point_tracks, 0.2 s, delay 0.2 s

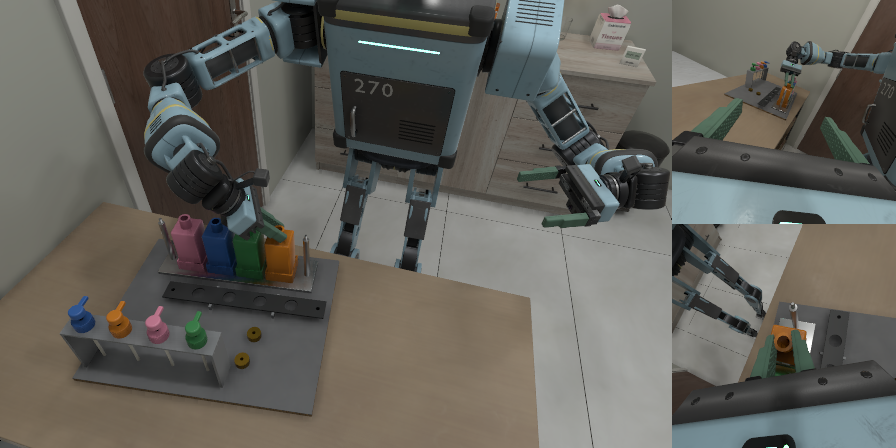R -117 14 878, 60 46 66, 26 67 -70, 22. L 376 -49 808, -100 9 -3, -9 -74 67, 110. Base. Camera 1560, 3 -73 -69
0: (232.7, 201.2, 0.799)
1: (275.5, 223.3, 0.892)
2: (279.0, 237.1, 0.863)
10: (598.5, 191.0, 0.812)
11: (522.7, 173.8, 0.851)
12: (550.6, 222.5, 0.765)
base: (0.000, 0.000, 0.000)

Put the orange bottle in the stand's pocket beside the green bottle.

0: (232.7, 201.2, 0.798)
1: (274.8, 220.3, 0.899)
2: (279.8, 240.4, 0.856)
10: (598.6, 191.1, 0.812)
11: (522.8, 173.9, 0.851)
12: (550.6, 222.7, 0.765)
